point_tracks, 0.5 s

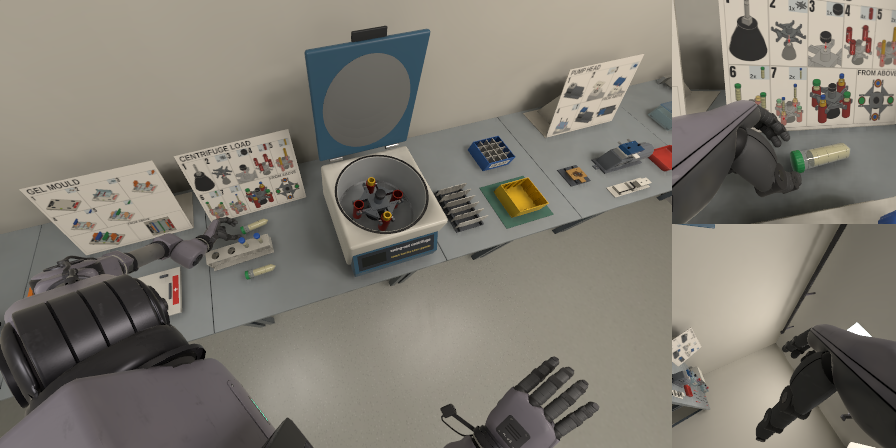R 394 304 449, 90 -21 37, 1 -86 -51, 96, tips 15 -12 123, 26 105 124, 5 106 125, -16 106 122, -40 102 103. L -408 23 970, 56 8 83, 46 80 -39, 47, tips 15 -16 124, 23 -78 126, 5 -78 125, -11 -40 66, -27 -38 59. Base. Camera 930, 0 -43 -90
0: (502.6, 416.9, 0.405)
1: (530.7, 399.2, 0.479)
2: (558.5, 367.2, 0.420)
3: (0.015, -0.012, 0.123)
4: (0.026, 0.105, 0.124)
5: (0.005, 0.106, 0.125)
6: (-0.016, 0.106, 0.122)
7: (-0.040, 0.102, 0.103)
10: (205.1, 226.7, 0.870)
11: (237.3, 235.5, 0.957)
12: (232.4, 222.2, 0.983)
13: (0.015, -0.016, 0.124)
14: (0.023, -0.078, 0.126)
15: (0.005, -0.078, 0.125)
16: (-0.011, -0.040, 0.066)
17: (-0.027, -0.038, 0.059)
base: (0.000, 0.000, 0.000)

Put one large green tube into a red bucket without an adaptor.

0: (502.8, 417.0, 0.405)
1: (530.8, 399.2, 0.479)
2: (558.6, 367.2, 0.420)
10: (213.6, 227.0, 0.896)
11: (243.8, 235.2, 0.984)
12: (239.4, 223.2, 1.007)
13: (0.015, -0.019, 0.124)
14: (0.023, -0.075, 0.126)
15: (0.005, -0.076, 0.125)
16: (-0.011, -0.040, 0.067)
17: (-0.027, -0.038, 0.060)
